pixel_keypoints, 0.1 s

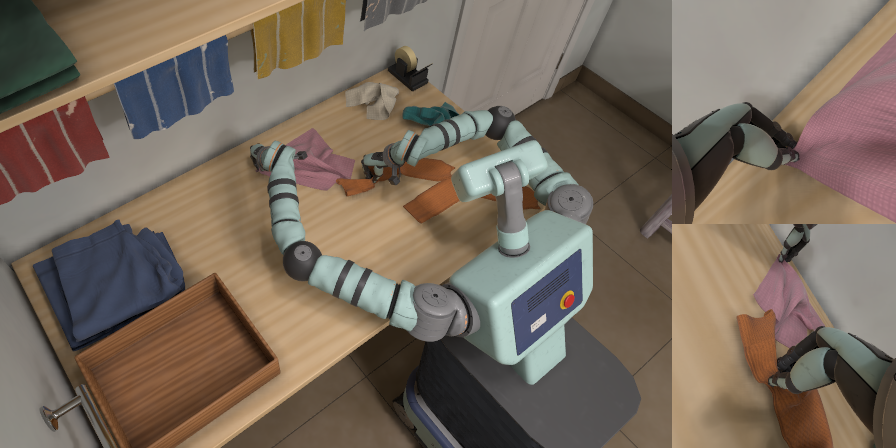R 99 -129 1580, -2 56 83, -84 -46 29, 0, tips 12 31 105, 18 43 106, 4 42 105. L -212 -165 1594, -12 43 89, 62 74 -28, 0, tips 12 -32 105, 19 -41 105, 4 -39 105. Base. Camera 2052, 2 -56 -83

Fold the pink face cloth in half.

R541386500541431500535426500t505537479i497476487m501489493 L422380497424419497420411497t505465480i495524485m500510494 B500500500
